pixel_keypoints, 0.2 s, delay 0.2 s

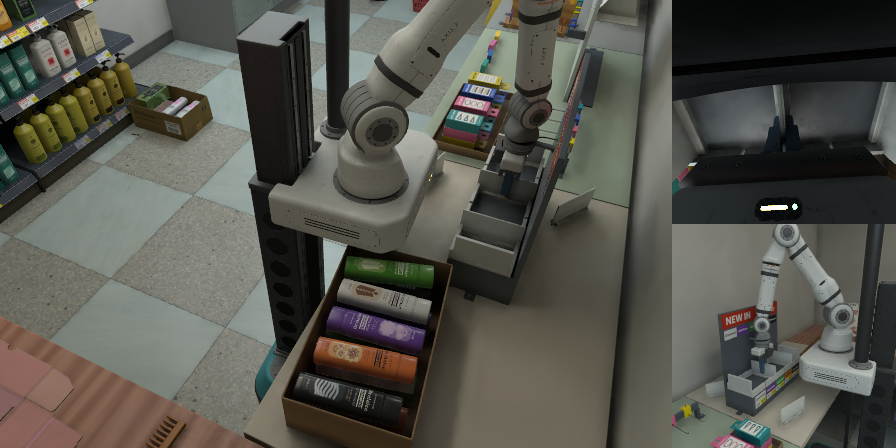R 410 -86 1235, 1 71 70, -42 64 -64, 4. Base. Camera 937, -1 -71 -71

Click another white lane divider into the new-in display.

R677398513666453511664460514 B500500500
